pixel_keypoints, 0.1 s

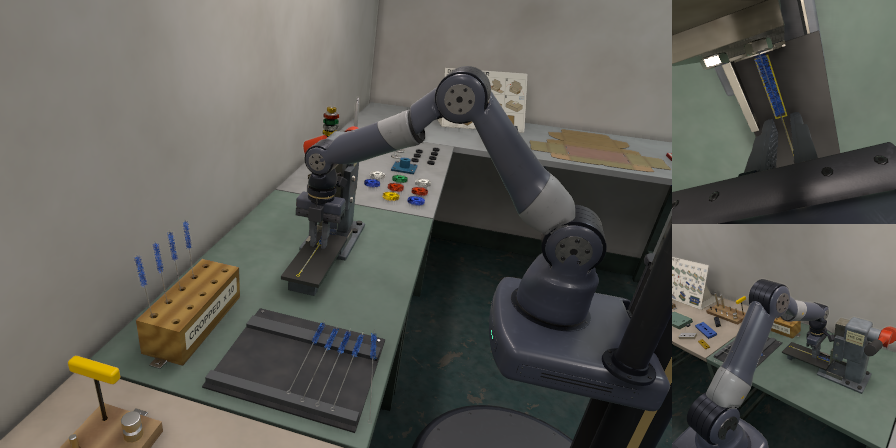R -43 45 1216, -6 88 46, 96 19 -22, 18. Base. Camera 660, 6 -89 -46

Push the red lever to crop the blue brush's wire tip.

R485452494 B500500500
